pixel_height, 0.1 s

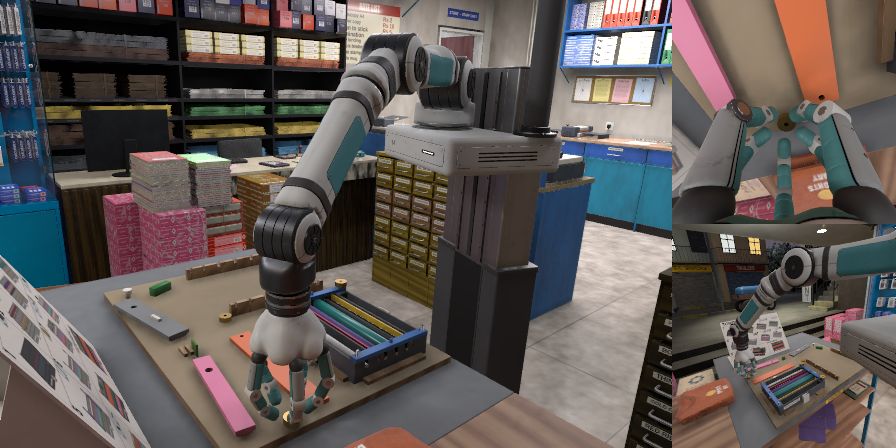R -56 439 603, 0 100 1, 80 0 -59, 34, tips 0 -25 146, 23 -8 146, 15 20 146, -14 20 146, -24 -7 146. Base. Camera 485, 1 27 96, 100 -2 0

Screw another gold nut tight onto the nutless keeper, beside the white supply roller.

R288405043500500500499t500500500i500500500m500500500r500501500l500500500
